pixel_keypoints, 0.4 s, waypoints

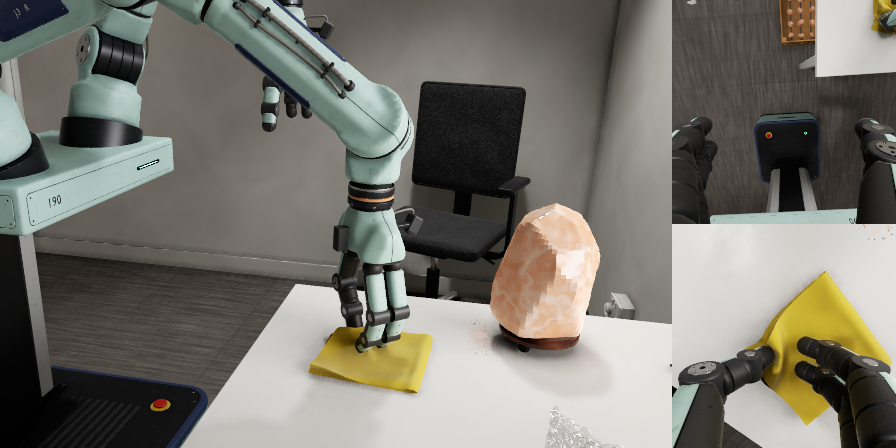R 38 143 823, -4 95 31, 48 29 -83, 23, tips 0 -22 177, 15 24 178, -15 24 178. L -89 -196 1050, -2 95 30, -21 29 -93, 152, tips 0 92 177, 15 -91 178, -15 -91 178. Camera 1138, 2 -95 -30

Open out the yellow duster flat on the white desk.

R533535492523650485533662503t500510500i500491500m500491500 L449228500
